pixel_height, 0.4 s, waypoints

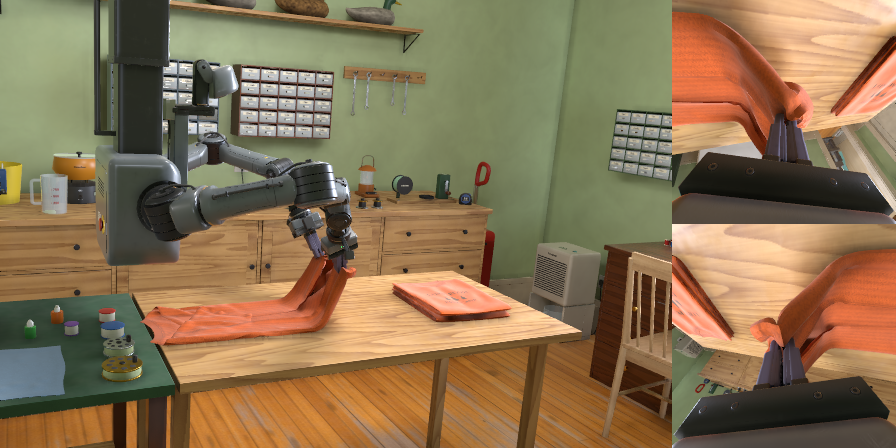R 46 512 1890, 9 84 53, -85 34 -40, 7. L -21 513 2032, 46 85 -26, 85 -34 40, 4. Base. Camera 692, 1 20 98, 100 -7 0

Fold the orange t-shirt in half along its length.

R339266180500500500499 L318252180500500500502 B495500500
